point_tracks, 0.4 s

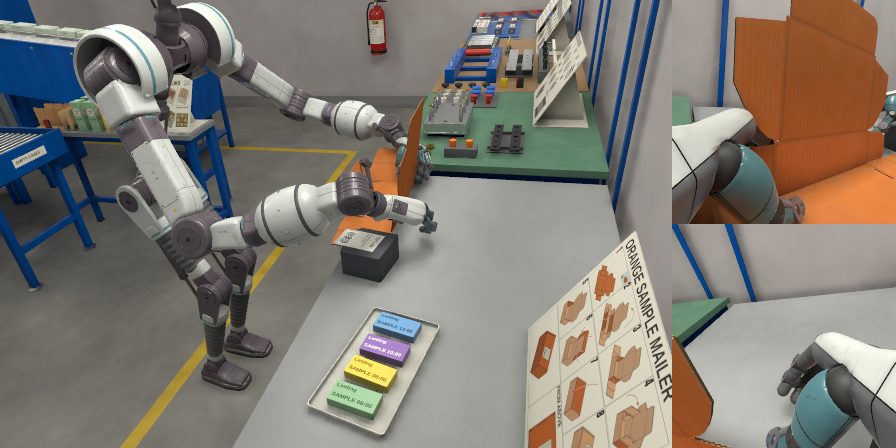R 210 -7 1356, 25 30 92, 94 17 -31, 43, tips 21 26 153, 30 89 155, 6 89 154. L 252 -154 1659, -12 96 -26, -75 8 65, 36, tips 28 -31 152, 30 -87 155, 6 -88 154. Base. Camera 1565, -10 -85 -51
0: (406.3, 206.0, 1.246)
1: (400.3, 218.5, 1.366)
2: (422.7, 222.2, 1.347)
3: (0.021, 0.026, 0.153)
4: (0.030, 0.089, 0.155)
5: (0.006, 0.089, 0.154)
10: (412.7, 144.7, 1.691)
11: (402.8, 178.4, 1.677)
12: (416.9, 176.1, 1.641)
13: (0.028, -0.031, 0.152)
14: (0.030, -0.087, 0.155)
15: (0.006, -0.088, 0.154)
base: (0.000, 0.000, 0.000)

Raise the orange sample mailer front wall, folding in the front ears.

0: (409.0, 213.6, 1.284)
1: (403.0, 215.4, 1.408)
2: (424.1, 222.0, 1.391)
10: (412.0, 149.1, 1.700)
11: (401.7, 182.2, 1.681)
12: (416.8, 178.9, 1.641)
13: (0.021, -0.025, 0.153)
14: (0.030, -0.086, 0.155)
15: (0.006, -0.087, 0.155)
